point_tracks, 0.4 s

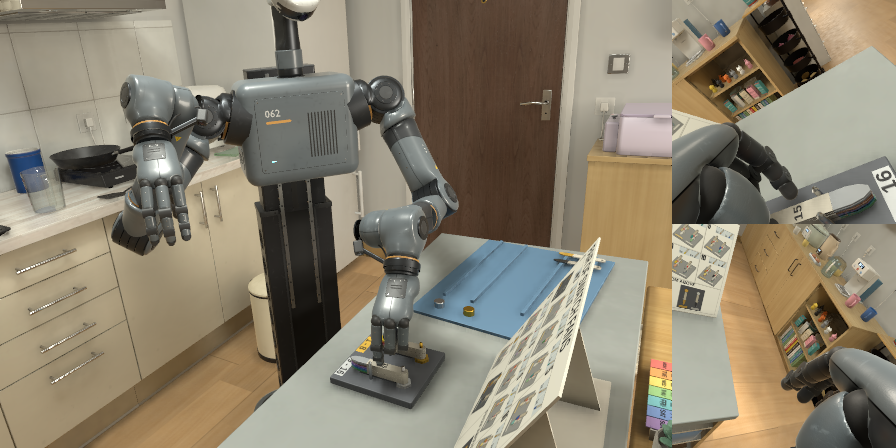R -262 -3 858, 8 93 35, 28 31 -91, 96, tips 17 -13 122, 29 106 123, 6 107 125, -18 107 121. L 89 224 912, 4 94 33, 27 -33 91, 14, tips 17 -25 124, 25 -68 125, 6 -44 75, -13 -40 67. Base. Camera 596, -7 -94 -34
0: (162.4, 150.0, 0.816)
1: (176.2, 211.1, 0.910)
2: (176.6, 232.9, 0.805)
3: (0.017, -0.013, 0.122)
4: (0.029, 0.106, 0.123)
5: (0.006, 0.107, 0.125)
6: (-0.018, 0.107, 0.121)
10: (385.4, 288.9, 0.873)
11: (387.5, 345.2, 0.928)
12: (384.1, 355.8, 0.897)
13: (0.017, -0.025, 0.124)
14: (0.025, -0.068, 0.125)
15: (0.006, -0.044, 0.075)
16: (-0.013, -0.040, 0.067)
base: (0.000, 0.000, 0.000)

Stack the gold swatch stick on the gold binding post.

0: (162.7, 149.6, 0.817)
1: (176.5, 210.8, 0.911)
2: (176.9, 232.5, 0.806)
10: (416.0, 261.7, 0.930)
11: (416.6, 316.2, 0.985)
12: (413.9, 325.3, 0.954)
14: (0.026, -0.068, 0.125)
